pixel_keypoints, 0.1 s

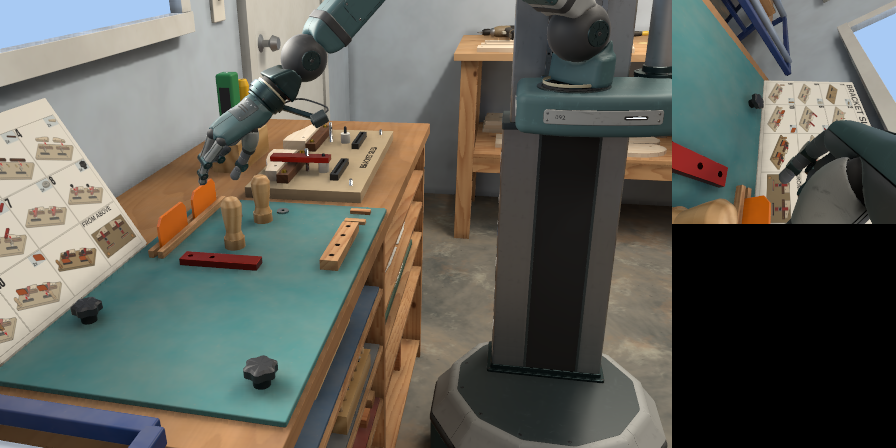R -192 -81 1078, -35 78 52, -68 17 -72, 32, tips 15 14 124, 15 79 126, 7 44 74. Base. Camera 1284, -3 -92 -39

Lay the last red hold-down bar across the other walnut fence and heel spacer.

R407348480394432486369442479t500500500i500500500m500500499 B500500500
